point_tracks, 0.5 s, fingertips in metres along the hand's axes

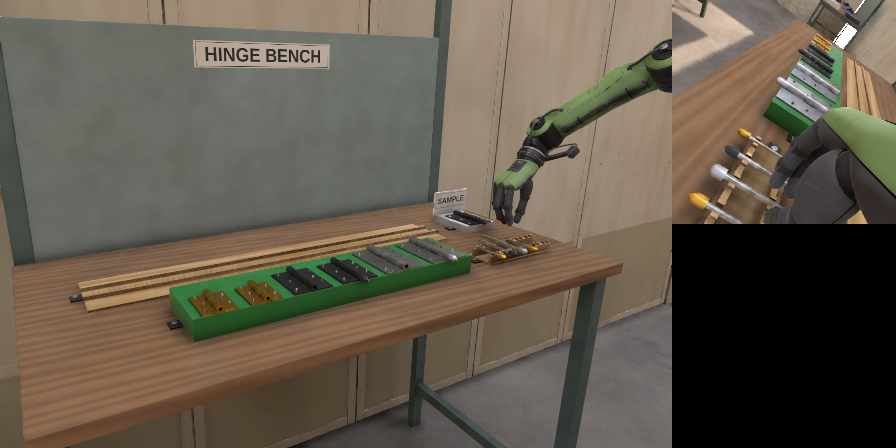R 414 -13 1253, -2 97 24, -85 11 -51, 17, tips 15 31 125, 23 63 126, 6 63 125, -10 40 66. Base. Camera 431, 2 -96 -29
0: (516.5, 166.5, 1.224)
1: (516.6, 216.6, 1.262)
2: (506.0, 218.2, 1.244)
3 thumb: (0.015, 0.031, 0.125)
4 index: (0.023, 0.063, 0.126)
5 middle: (0.006, 0.063, 0.125)
6 ring: (-0.010, 0.040, 0.066)
base: (0.000, 0.000, 0.000)

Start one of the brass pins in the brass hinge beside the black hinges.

0: (516.5, 168.5, 1.223)
1: (517.0, 218.6, 1.261)
2: (506.3, 220.3, 1.242)
3 thumb: (0.015, 0.032, 0.124)
5 middle: (0.006, 0.062, 0.125)
6 ring: (-0.010, 0.041, 0.066)
base: (0.000, 0.000, 0.002)
